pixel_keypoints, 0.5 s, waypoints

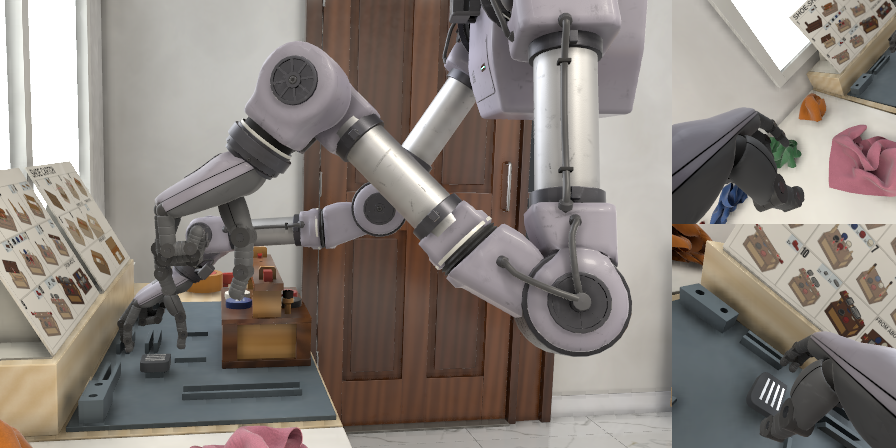R -331 218 1256, -3 99 14, -99 -1 -15, 76, tips 15 2 124, 25 92 125, 5 92 125, -11 40 66, -27 37 59. L -136 61 687, -3 99 12, 99 4 -10, 38, tips 15 -10 124, 24 -82 125, 5 -44 74, -11 -40 66, -27 -38 59. Base. Camera 438, 2 -99 -12

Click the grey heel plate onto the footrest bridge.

R317596503341690501297693502t500509500i500492500m500491500r500501500l500500500 L365411500394591500335587500t499500500i500500500m500500500r500500499l500500500 B500500500
